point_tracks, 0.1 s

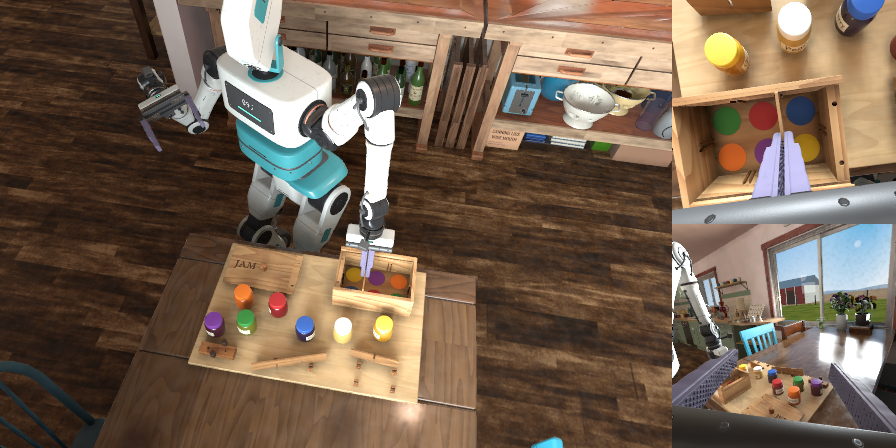R -448 -258 1399, 50 73 -47, -85 51 -12, 128. L 88 141 1449, -5 72 69, -99 -14 8, 3. Base. Camera 1325, 2 -62 -79
0: (164.3, 107.2, 1.455)
1: (201.3, 120.3, 1.407)
2: (155.4, 145.8, 1.390)
10: (368.4, 242.4, 1.366)
11: (360.8, 269.9, 1.450)
12: (368.5, 271.1, 1.448)
base: (0.000, 0.000, 0.000)

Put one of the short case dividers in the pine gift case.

10: (368.1, 245.1, 1.376)
11: (361.0, 272.3, 1.460)
12: (367.6, 273.4, 1.459)
